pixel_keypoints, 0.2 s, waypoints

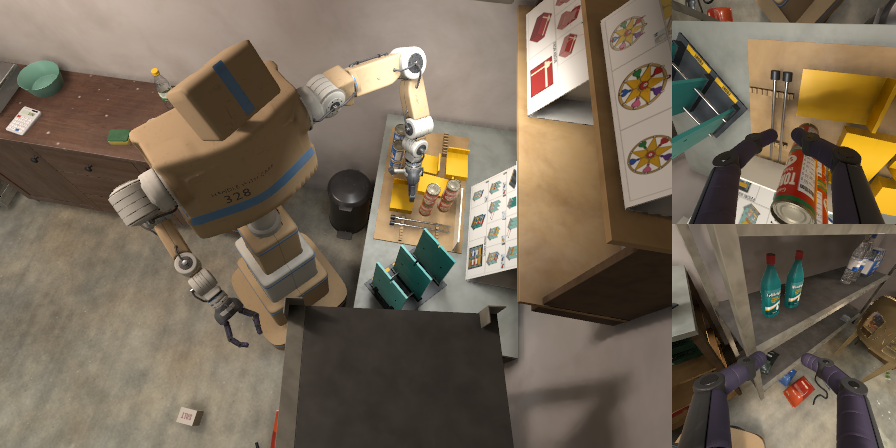R -270 362 1291, 60 78 19, -69 63 -36, 40, tips 0 -29 146, 0 28 147. L 284 -106 1530, 8 68 73, 6 -73 68, 15, tips 0 16 146, 0 -15 146. Base. Camera 2306, -1 -44 -90

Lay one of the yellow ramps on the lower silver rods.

R391626500423655501407679499t500501500i500501499 L576410524572440524572450525t500500500i500500500 B500500500
